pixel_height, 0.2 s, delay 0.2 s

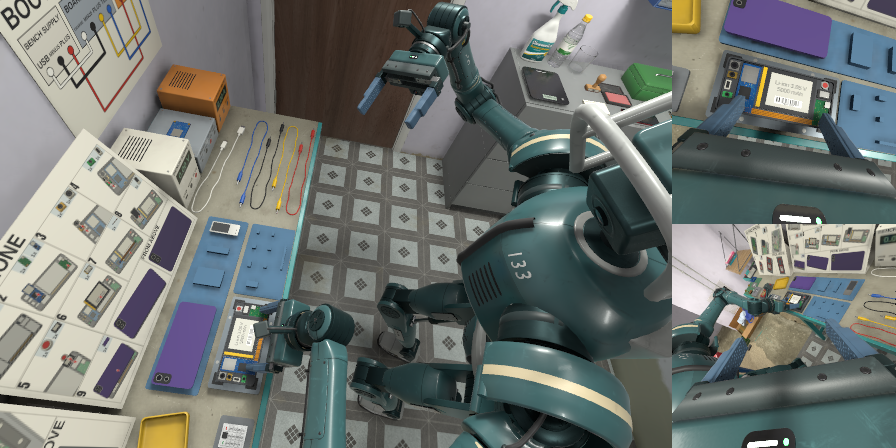R 153 412 502, -50 48 -72, -60 41 69, 110. L -56 721 156, -60 80 7, 11 0 99, 104. Base. Camera 750, 12 85 52, 99 -14 0

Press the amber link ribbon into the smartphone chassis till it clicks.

R386112338 L259336030500500500506
